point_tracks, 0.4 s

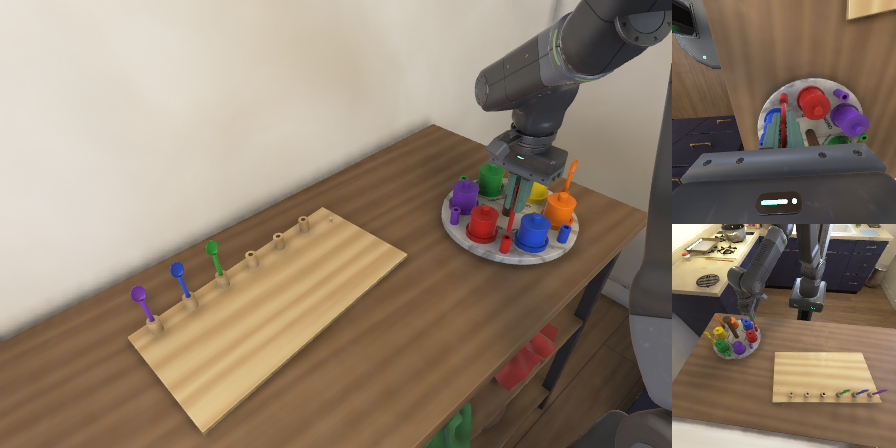R 325 -38 781, 7 77 64, -64 -45 62, 7. Base. Camera 631, -7 -77 -64
0: (528.9, 143.4, 0.704)
1: (521.2, 205.3, 0.772)
2: (507.7, 198.9, 0.789)
base: (0.000, 0.000, 0.000)

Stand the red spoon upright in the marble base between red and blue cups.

0: (528.7, 146.9, 0.709)
1: (519.4, 207.3, 0.779)
2: (509.6, 202.6, 0.791)
